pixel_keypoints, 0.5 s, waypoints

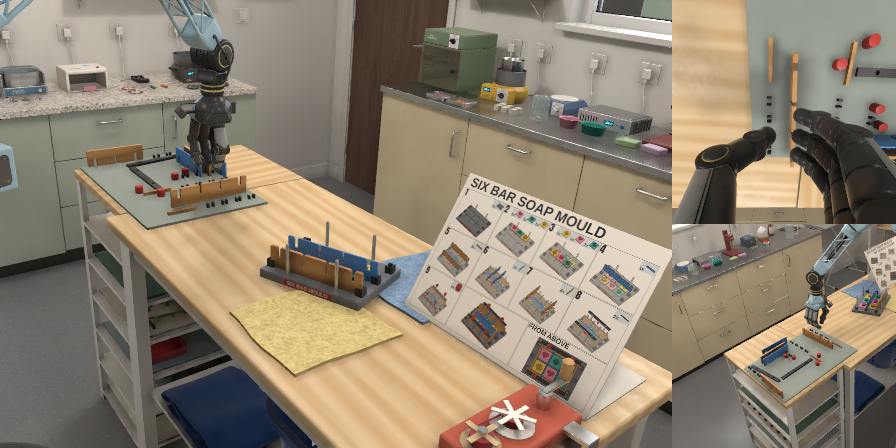R -329 -172 1715, -8 91 42, -59 -38 71, 20, tips 0 -23 176, 30 21 178, 0 20 179, -30 20 178. Camera 681, 5 -91 -40

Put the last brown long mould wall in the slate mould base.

R373356518378424517369416519t500499500i500500500m500500500r500500500
